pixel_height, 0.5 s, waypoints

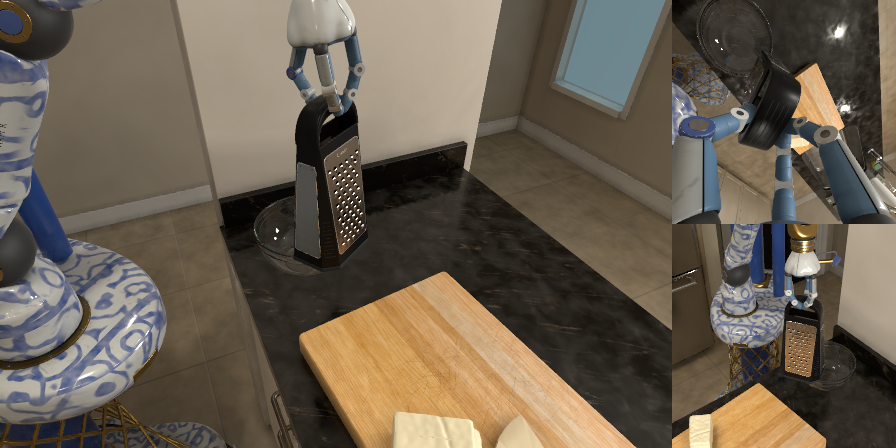R -1 261 611, 19 98 -2, 81 -17 -56, 19, tips 0 -42 146, 5 2 145, -5 2 145. Camera 650, -1 61 79, 100 1 0

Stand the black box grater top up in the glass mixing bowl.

R309083383501500501511t500529491i470483472m530483472
